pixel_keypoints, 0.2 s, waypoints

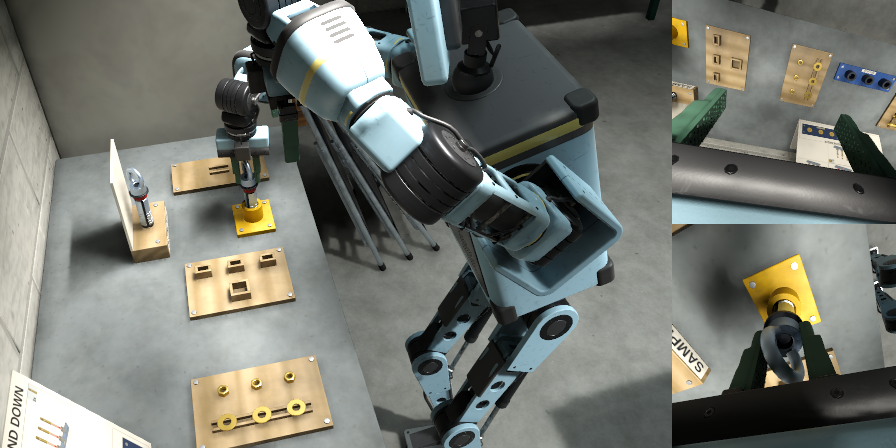R -198 -106 1604, 2 75 67, 100 -6 3, 32. L -76 -139 1055, 3 74 67, 22 65 -73, 110. Base. Camera 1109, -3 -75 -66

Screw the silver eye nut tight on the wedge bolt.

R406363500407427502416429498 L442251500456397500441325500 B500500500
